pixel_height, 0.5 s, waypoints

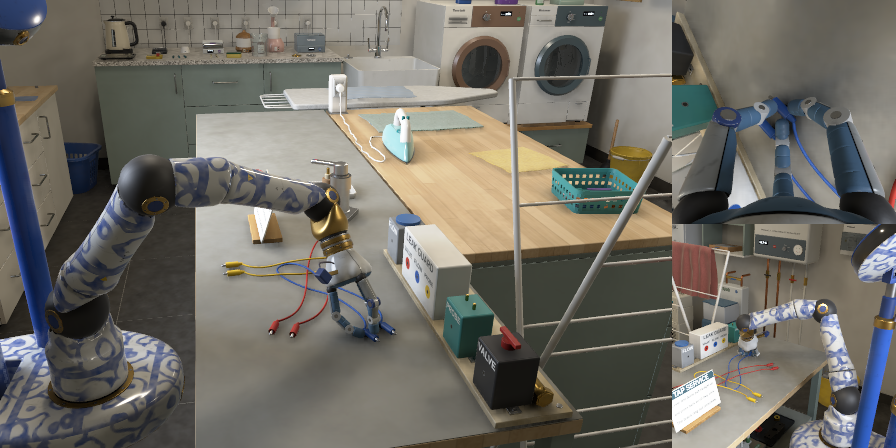R 68 618 921, 36 80 -49, -47 60 65, 16, tips 0 -18 147, 14 5 145, -14 6 145. Base. Camera 634, 1 41 91, 100 -2 0

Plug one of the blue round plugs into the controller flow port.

R366325019500501500506t500500500i502506502m499507502 B500500500
